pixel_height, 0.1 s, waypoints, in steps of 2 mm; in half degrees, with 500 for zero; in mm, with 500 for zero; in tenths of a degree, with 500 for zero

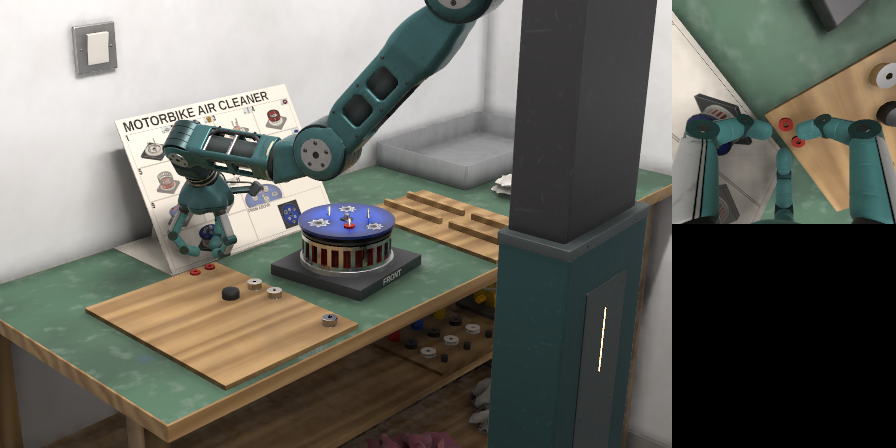R -234 706 1697, 0 100 0, -27 0 -96, 30, tips 0 -24 136, 20 12 136, -20 12 137. Base. Camera 1541, 0 36 93, 100 0 0

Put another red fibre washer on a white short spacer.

R209260412500507500501t500500499i500500499m500500499 B500500500
